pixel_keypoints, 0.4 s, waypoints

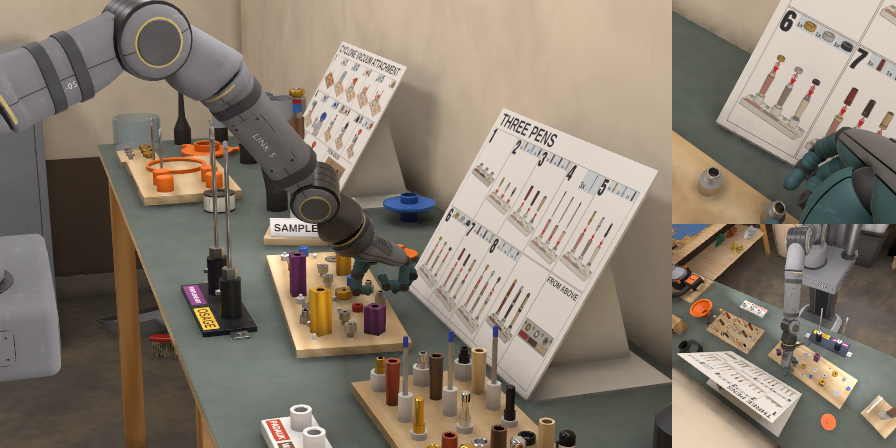R 64 100 1576, -6 82 57, 98 -6 18, 16, tips 14 19 90, 14 59 91, 5 37 62. Base. Camera 1339, -1 -96 -28

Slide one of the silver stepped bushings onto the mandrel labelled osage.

R551512503534618503555615502t500501500i500499500m500500500 B500500500
